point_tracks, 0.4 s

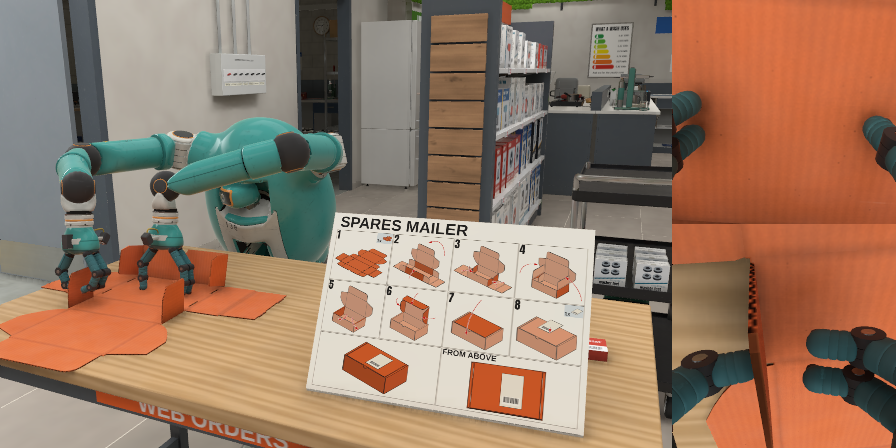R -568 153 1387, 1 100 5, 93 1 -37, 24, tips 0 -22 130, 12 20 130, -12 18 130. L -404 146 1457, -4 100 6, -93 -6 36, 100, tips 0 59 146, 12 -58 146, -12 -58 146. Base. Camera 501, -1 -97 -24
0: (79.1, 237.8, 1.381)
1: (73.4, 290.8, 1.395)
2: (88.8, 291.7, 1.379)
3: (0.000, -0.022, 0.130)
4: (0.012, 0.020, 0.130)
5: (-0.012, 0.018, 0.130)
10: (164.1, 234.1, 1.450)
11: (142.2, 282.7, 1.478)
12: (184.7, 287.4, 1.436)
13: (0.000, 0.059, 0.146)
14: (0.012, -0.058, 0.146)
15: (-0.012, -0.058, 0.146)
base: (0.000, 0.000, 0.000)

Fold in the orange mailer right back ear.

0: (73.5, 242.0, 1.382)
1: (67.5, 294.7, 1.395)
2: (78.6, 296.1, 1.383)
3: (0.000, -0.016, 0.130)
4: (0.012, 0.013, 0.131)
5: (-0.012, 0.010, 0.131)
10: (165.4, 242.8, 1.453)
11: (145.8, 291.1, 1.480)
12: (182.9, 295.9, 1.443)
13: (0.000, 0.054, 0.147)
15: (-0.012, -0.036, 0.148)
